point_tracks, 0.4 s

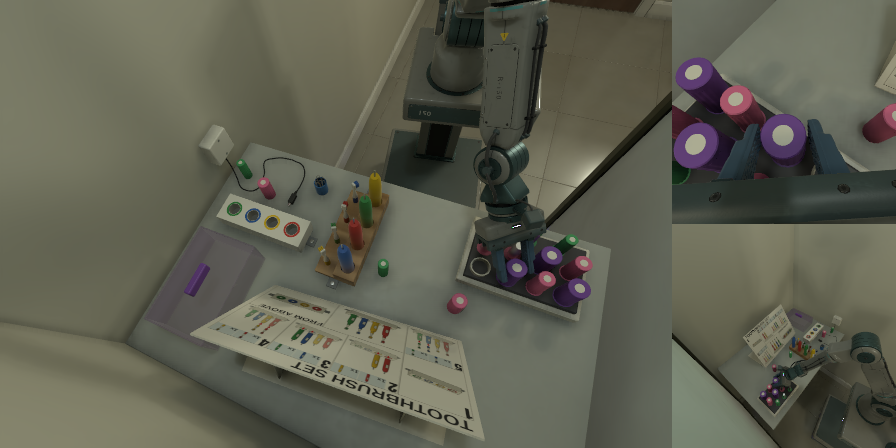R 350 91 681, 29 89 34, -95 31 -1, 44. Camera 775, -11 -42 -90
0: (506.8, 214.3, 0.639)
1: (529.5, 264.6, 0.681)
2: (498.6, 274.9, 0.680)

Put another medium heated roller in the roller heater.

0: (512.3, 190.7, 0.583)
1: (536.4, 250.0, 0.619)
2: (501.4, 259.3, 0.620)
